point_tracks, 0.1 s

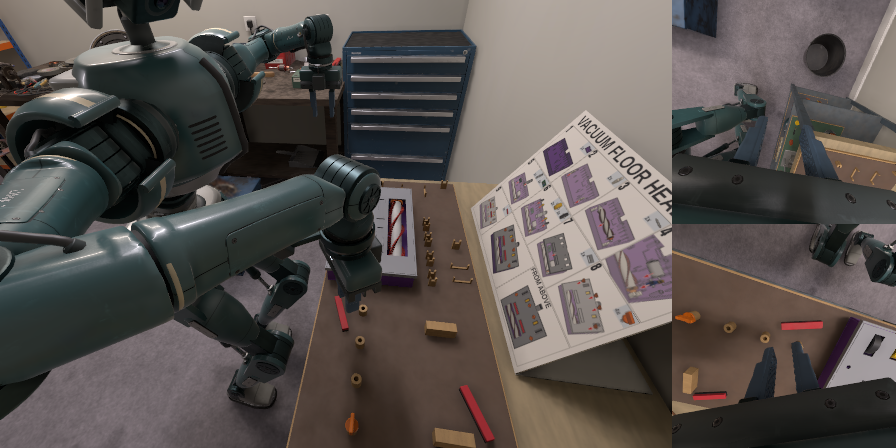R 19 115 473, 4 75 67, -38 -61 70, 20. L -37 -333 894, 4 74 67, 99 7 -13, 40. Base. Camera 507, -4 -75 -66
0: (346.4, 242.7, 0.393)
1: (352.6, 306.4, 0.459)
2: (342.3, 286.5, 0.487)
10: (319.6, 67.2, 0.813)
11: (332.5, 111.3, 0.890)
12: (312.7, 111.0, 0.897)
base: (0.000, 0.000, 0.000)

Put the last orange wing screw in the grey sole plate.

0: (346.8, 274.2, 0.355)
1: (357.9, 336.6, 0.423)
2: (338.5, 318.2, 0.446)
10: (319.6, 67.2, 0.813)
11: (332.4, 111.3, 0.890)
12: (312.6, 111.0, 0.897)
